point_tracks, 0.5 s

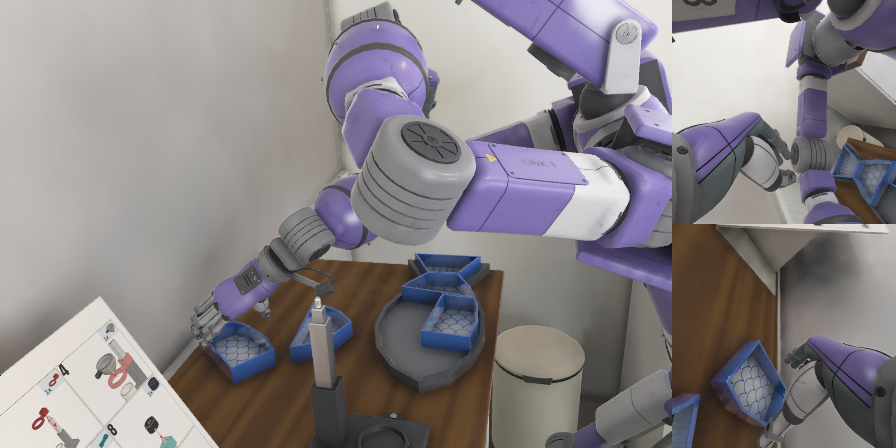R -174 174 1043, -25 59 77, -83 28 -49, 96, tips 15 -13 123, 21 106 124, 4 106 125, -13 107 122. L 117 -157 970, -6 67 74, -66 53 -53, 16, tips 15 -31 125, 21 -63 125, 4 -62 125, -13 -63 121. Base. Camera 1417, -8 -92 -39
0: (243.1, 289.1, 0.951)
1: (263.4, 312.7, 1.072)
2: (201.9, 337.5, 1.015)
3: (0.015, -0.013, 0.123)
4: (0.021, 0.106, 0.124)
5: (0.004, 0.106, 0.125)
6: (-0.013, 0.107, 0.122)
10: (420.9, 58.8, 0.881)
11: (401.8, 129.4, 0.960)
12: (415.4, 119.3, 0.979)
13: (0.015, -0.031, 0.125)
14: (0.021, -0.063, 0.125)
15: (0.004, -0.062, 0.125)
16: (-0.013, -0.063, 0.121)
base: (0.000, 0.000, 0.000)

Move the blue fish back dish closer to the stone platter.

0: (248.9, 308.1, 0.956)
1: (267.2, 330.0, 1.075)
2: (208.8, 353.8, 1.022)
3: (0.015, -0.006, 0.124)
4: (0.021, 0.095, 0.125)
5: (0.004, 0.099, 0.125)
6: (-0.012, 0.101, 0.122)
10: (420.9, 58.7, 0.880)
11: (401.7, 129.3, 0.960)
12: (415.5, 119.0, 0.979)
13: (0.015, -0.032, 0.125)
14: (0.022, -0.063, 0.125)
15: (0.005, -0.063, 0.125)
16: (-0.013, -0.062, 0.121)
